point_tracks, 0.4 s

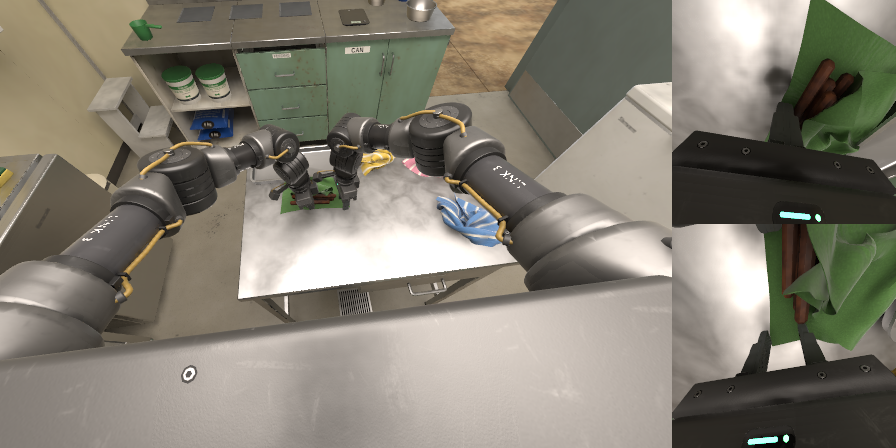R 27 -80 832, -1 50 87, -28 -83 48, 38. L -87 -64 820, 16 44 88, -20 -86 47, 0. Base. Head -7 60. Camera 1535, 0 -50 -87
0: (344.0, 177.8, 0.728)
1: (345.1, 207.1, 0.818)
2: (340.2, 194.0, 0.846)
10: (299.9, 184.4, 0.714)
11: (309.7, 202.2, 0.824)
12: (310.5, 206.9, 0.815)
base: (0.000, 0.000, 0.000)
head: (-0.122, 1.050)

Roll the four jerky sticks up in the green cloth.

0: (343.9, 178.4, 0.731)
1: (344.9, 207.2, 0.821)
2: (340.3, 194.8, 0.848)
10: (300.3, 185.8, 0.714)
11: (310.3, 201.8, 0.826)
12: (311.0, 206.8, 0.818)
